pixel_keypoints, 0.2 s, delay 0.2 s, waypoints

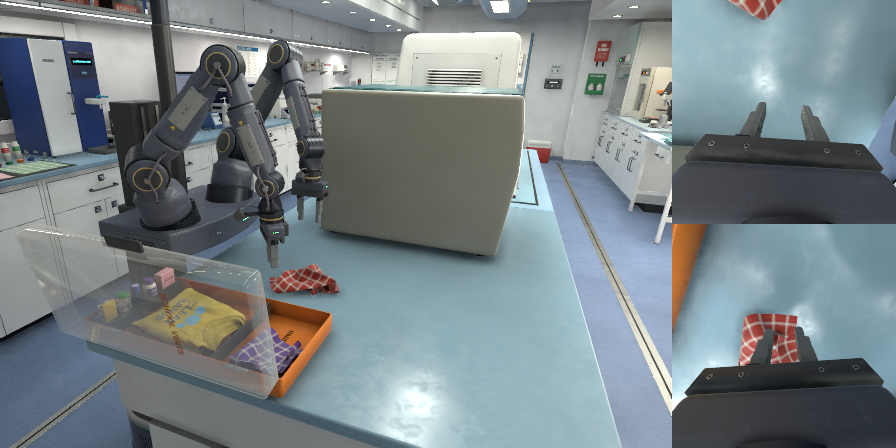R -180 105 1196, -2 94 34, -34 -33 88, 31. L -86 -21 1360, -4 96 28, -93 -14 35, 50. Base. Camera 579, 2 -94 -34

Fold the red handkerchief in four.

R436515518438579517437567518 L473434499463487500482491500 B500500500
